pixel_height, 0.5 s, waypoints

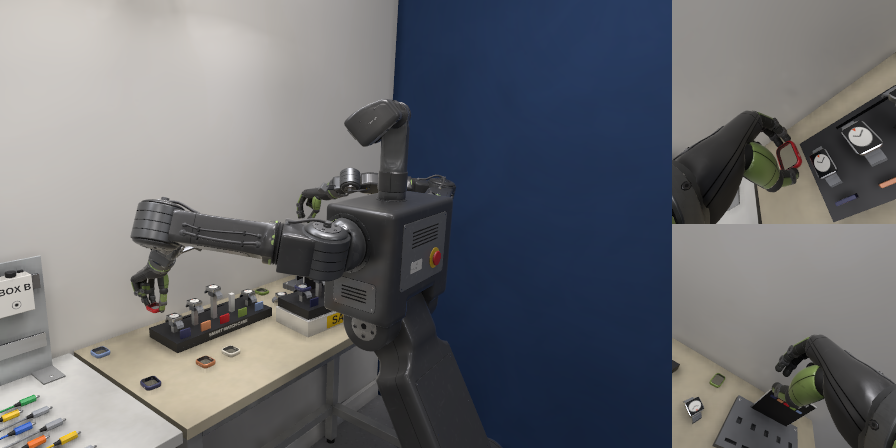R -92 370 1648, -30 93 22, -74 -37 56, 16, tips 15 31 125, 24 62 125, 6 62 125, -10 40 66, -22 39 59. L -475 542 1272, 0 100 0, 77 0 -63, 40, tips 14 -17 124, 24 -73 125, 6 -73 125, -10 -43 56, -22 -42 51. Base. Camera 657, 1 23 97, 100 -3 0

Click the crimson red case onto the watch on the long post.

R304216286500500500501t500500500i500500500m500500500r500500500l500500500 L192280154499498501486t502485497i499508498m500507498r500500500l500500500 B500501500
